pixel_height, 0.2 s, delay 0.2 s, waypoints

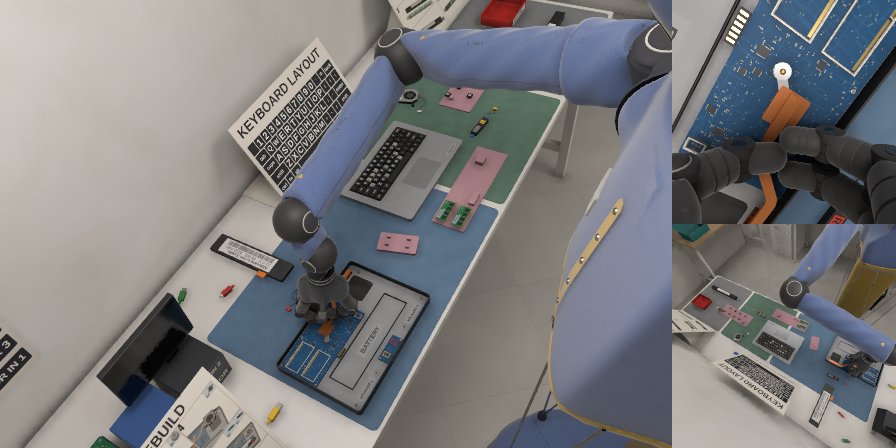R -199 1216 735, -9 99 6, -99 -10 5, 0, tips 0 -9 157, 15 6 158, -15 6 159. Base. Camera 1239, -11 77 63, 99 14 0

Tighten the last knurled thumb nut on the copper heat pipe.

R326314022498524500501t500500500i500499500m500501500 B500500500
